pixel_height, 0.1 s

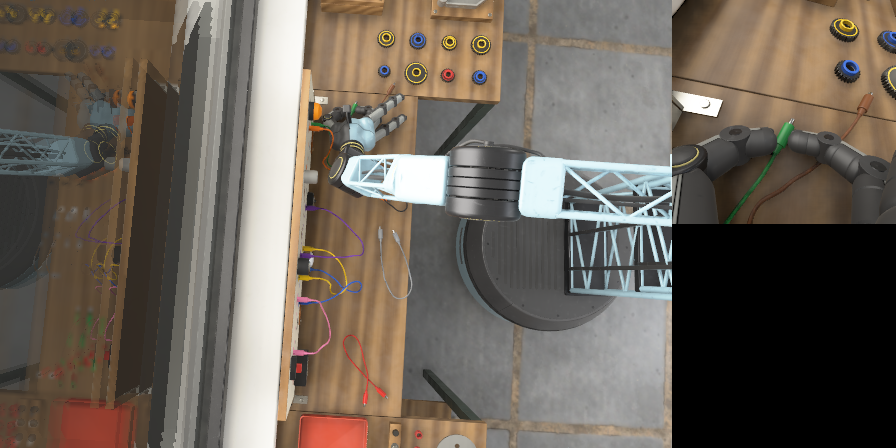R 56 1457 433, 5 65 76, 99 -12 4, 9, tips 0 -19 158, 30 122 160, 0 14 161, -30 126 156. Base. Camera 1467, 1 100 9, 100 -1 0

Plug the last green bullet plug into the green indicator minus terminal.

R353109007500500500491t500503498i500502498m500494497r500498502 B500500500
